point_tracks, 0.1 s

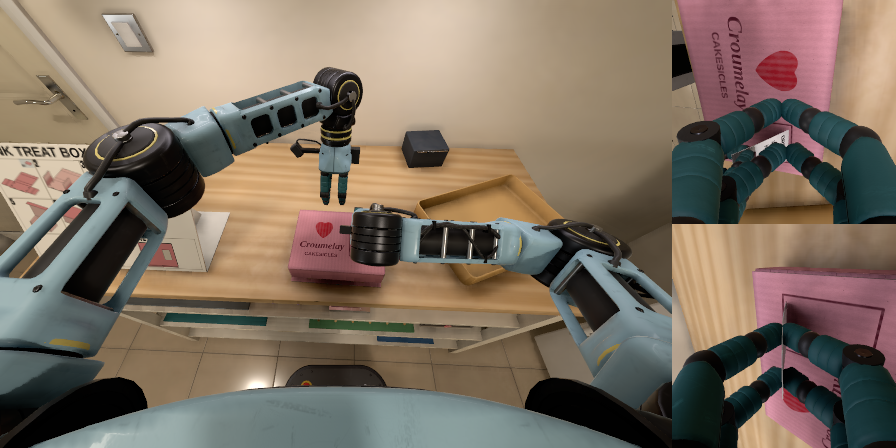R 66 9 539, 5 -4 100, -7 100 5, 0, tips 19 -6 130, 19 4 129, -19 4 129, -19 -6 130. L -4 -61 548, -3 76 65, 8 -64 76, 0, tips 18 5 130, 19 -8 130, -19 -5 130, -19 8 130. Base. Head 0 54. Camera 556, 0 -58 -82
0: (368.2, 230.8, 0.419)
1: (364.0, 222.4, 0.538)
2: (363.3, 231.1, 0.539)
3: (0.019, -0.006, 0.130)
4: (0.019, 0.004, 0.129)
5: (-0.019, 0.004, 0.129)
6: (-0.019, -0.006, 0.130)
10: (334.7, 147.1, 0.470)
11: (333.8, 194.7, 0.555)
12: (333.1, 199.5, 0.540)
13: (0.018, 0.005, 0.130)
14: (0.019, -0.008, 0.130)
15: (-0.019, -0.005, 0.130)
16: (-0.019, 0.008, 0.130)
base: (0.000, 0.000, 0.000)
head: (0.001, 0.950)

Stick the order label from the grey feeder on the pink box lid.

0: (367.9, 237.7, 0.421)
1: (363.7, 227.9, 0.540)
2: (363.1, 236.5, 0.541)
3: (0.019, 0.017, 0.116)
4: (0.019, -0.027, 0.105)
5: (-0.019, -0.026, 0.107)
6: (-0.019, 0.027, 0.105)
10: (348.4, 152.7, 0.476)
11: (345.6, 198.6, 0.562)
12: (345.3, 203.5, 0.547)
13: (0.018, 0.003, 0.129)
14: (0.019, -0.005, 0.129)
15: (-0.019, -0.002, 0.129)
16: (-0.019, 0.005, 0.129)
base: (0.000, 0.000, -0.001)
